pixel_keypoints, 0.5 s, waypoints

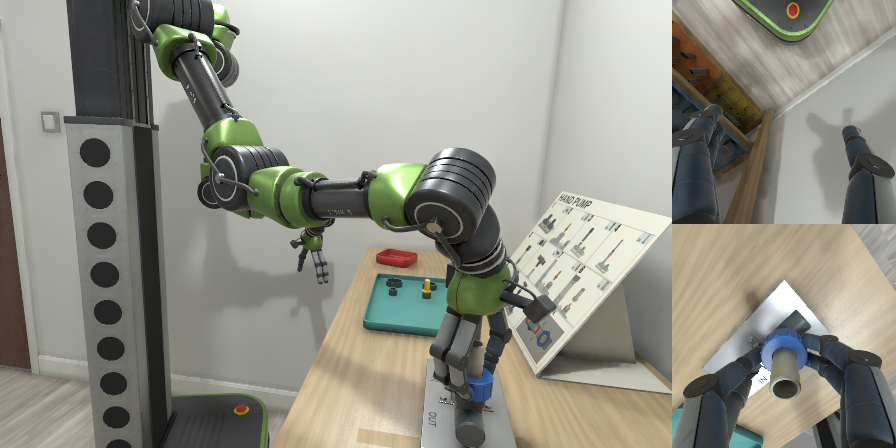R 166 187 476, -4 99 16, -81 7 -59, 38, tips 0 -29 144, 12 26 145, -12 26 146. L -87 171 1350, -3 98 18, -59 -16 79, 126, tips 0 75 145, 12 -74 147, -12 -74 147. Camera 1103, 3 -98 -18

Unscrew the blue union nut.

R642583495628710508641740488t500502500i500498500m500498500 L475522500
